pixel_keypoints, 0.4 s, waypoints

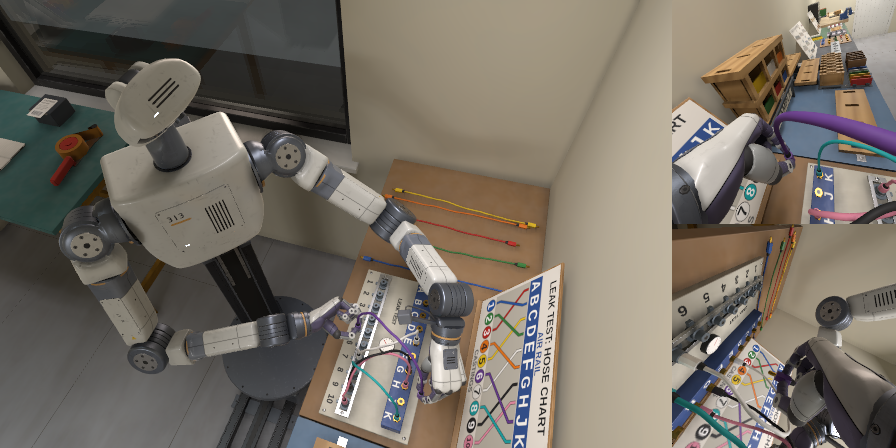R 66 255 1095, 91 41 -4, 37 -77 52, 2, tips 18 34 106, 19 57 108, 7 45 62, -11 43 55, -22 42 50. L 188 362 955, -27 68 68, -22 -73 65, 2, tips 15 -36 124, 16 -60 125, 7 -45 63, -10 -43 56, -22 -42 50. Base. Camera 1203, -8 -58 -81

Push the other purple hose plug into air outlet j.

R482622500525656502527648498t501511495i503488493m500500500r500500500l500500500 L610708500585743498587752502t502486496i502513496m500500500r500500500l500500500 B500500501
